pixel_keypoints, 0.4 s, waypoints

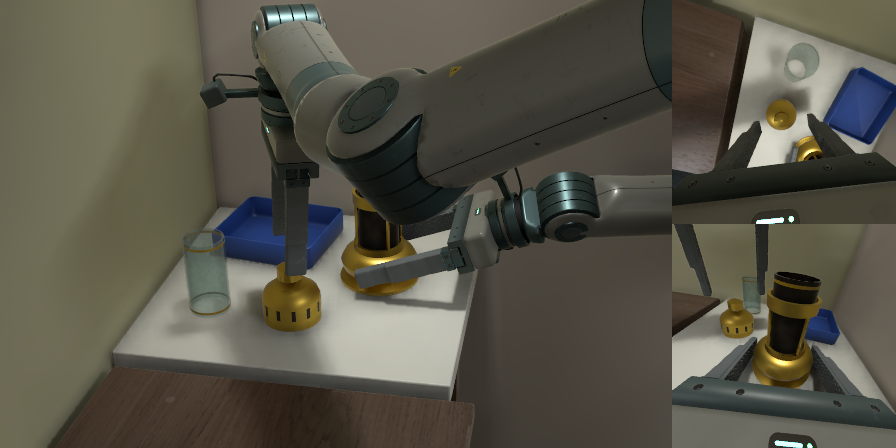R 50 43 1340, -90 25 36, 22 -45 87, 99. L -57 25 1233, -2 88 48, -20 -47 86, 86. Base. Camera 675, -4 -89 -45

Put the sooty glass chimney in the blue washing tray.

R623514500528578503544520497 L529288489529381500481435514
